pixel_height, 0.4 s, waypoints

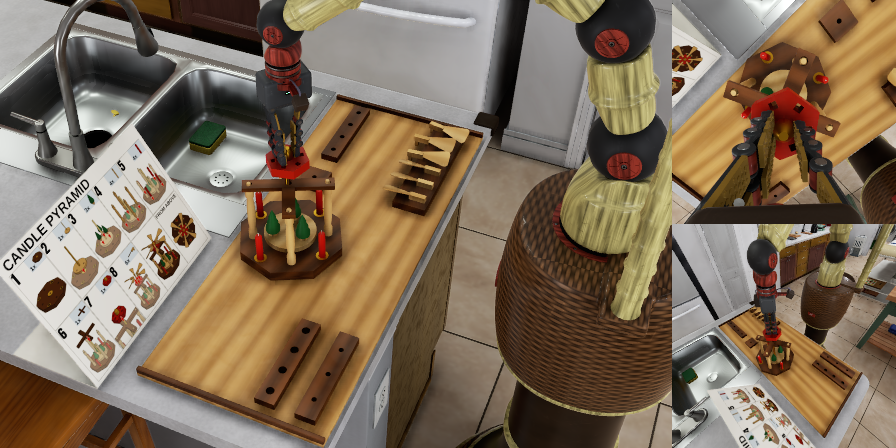R -95 1118 1333, 0 100 0, 90 0 45, 20. Base. Camera 1385, 0 70 71, 100 0 0

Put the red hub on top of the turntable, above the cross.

R286154250500500500480
